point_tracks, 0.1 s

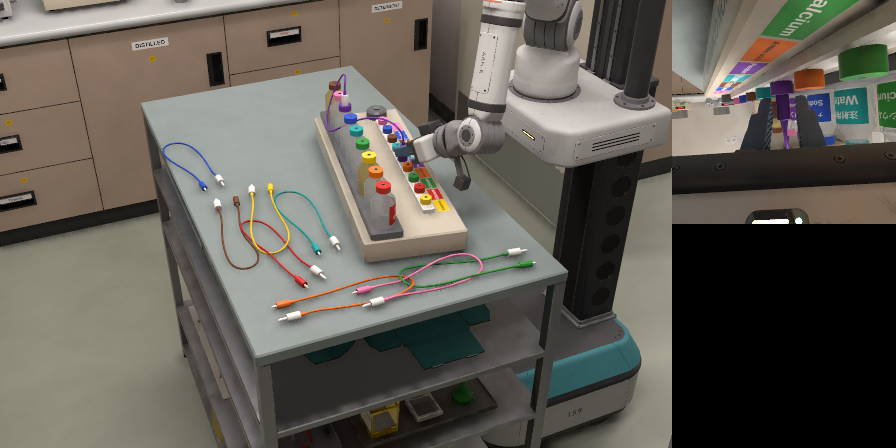R 145 -157 1748, -57 4 82, -75 37 -54, 22. Base. Camera 924, -3 -83 -55
0: (442.8, 141.2, 1.649)
1: (411.1, 145.0, 1.759)
2: (397.0, 151.4, 1.737)
base: (0.000, 0.000, 0.000)

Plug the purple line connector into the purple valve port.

0: (443.5, 140.5, 1.647)
1: (411.8, 144.7, 1.757)
2: (397.7, 151.1, 1.734)
